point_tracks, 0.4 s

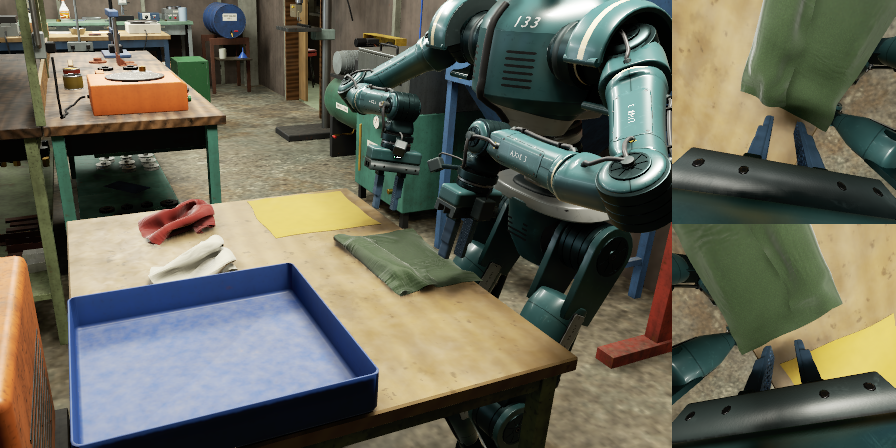R 107 -45 1327, -16 96 24, -96 -9 -26, 30. L 209 47 1092, -23 91 35, 81 -2 59, 30. Base. Camera 518, 2 -93 -37
0: (394.0, 148.0, 1.298)
1: (394.7, 203.6, 1.333)
2: (373.2, 201.3, 1.320)
10: (472.3, 187.0, 1.050)
11: (461.4, 248.7, 1.106)
12: (442.1, 250.0, 1.077)
base: (0.000, 0.000, 0.000)

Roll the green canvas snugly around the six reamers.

0: (392.4, 146.8, 1.316)
1: (399.0, 202.5, 1.337)
2: (376.4, 201.0, 1.337)
10: (481.7, 191.5, 1.036)
11: (467.4, 247.8, 1.108)
12: (452.8, 254.5, 1.073)
